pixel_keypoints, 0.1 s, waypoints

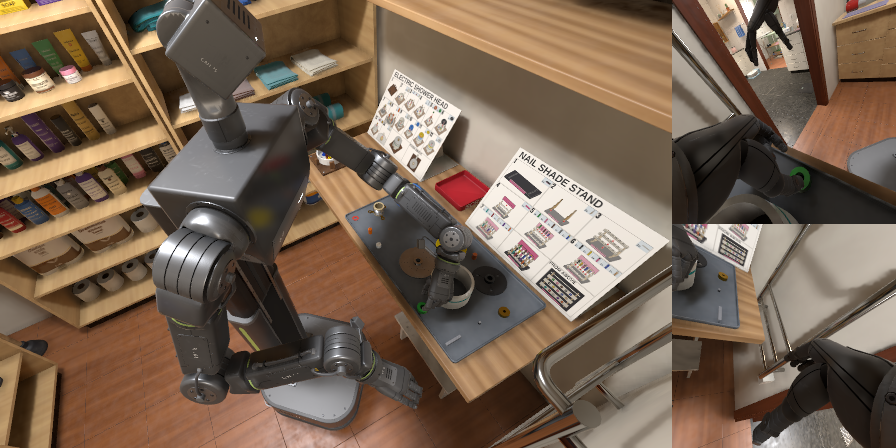R 127 352 722, 11 65 75, 96 14 -26, 81, tips 13 -10 103, 18 89 104, 3 90 105, -11 90 102, -24 88 86. L 249 214 919, -20 60 77, 14 -76 63, 22, tips 13 -15 105, 13 -63 105, 5 -36 62, -9 -34 55, -18 -33 50. Base. Camera 925, -11 -65 -75

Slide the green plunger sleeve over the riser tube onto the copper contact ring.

R557710500534727500579745500t500500500 L606581502587601502587621502t500501500i500500500m500500500l500500500 B500500500
